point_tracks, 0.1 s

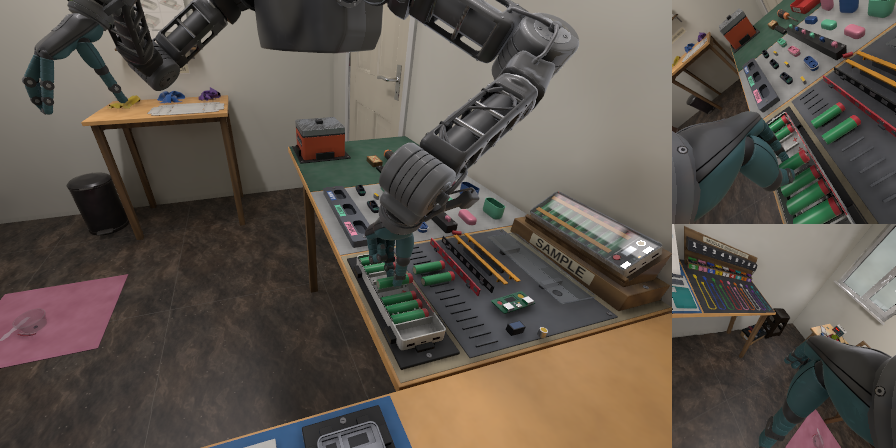R -456 -223 581, 0 85 53, -69 39 -61, 96, tips 15 -12 123, 21 106 124, 4 106 125, -13 107 122. L 103 95 572, 6 95 32, 26 29 -92, 5, tips 15 -33 124, 16 -60 125, 7 -45 63, -10 -43 55. Base. Camera 431, 0 -85 -53
0: (53.4, 22.6, 0.517)
1: (119.7, 95.9, 0.617)
2: (44.9, 105.6, 0.545)
3: (0.015, -0.012, 0.123)
4: (0.021, 0.106, 0.124)
5: (0.004, 0.106, 0.125)
6: (-0.013, 0.107, 0.122)
10: (392.1, 211.7, 0.534)
11: (395.7, 278.9, 0.561)
12: (389.8, 272.7, 0.584)
13: (0.015, -0.033, 0.124)
14: (0.016, -0.060, 0.125)
15: (0.007, -0.045, 0.063)
16: (-0.010, -0.043, 0.055)
base: (0.000, 0.000, 0.000)

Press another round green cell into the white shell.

0: (53.4, 22.7, 0.517)
1: (119.7, 95.9, 0.617)
2: (44.9, 105.7, 0.545)
10: (392.2, 211.6, 0.534)
11: (395.1, 278.3, 0.563)
12: (390.3, 273.3, 0.581)
13: (0.016, -0.043, 0.121)
14: (0.017, -0.052, 0.122)
16: (-0.010, -0.042, 0.056)
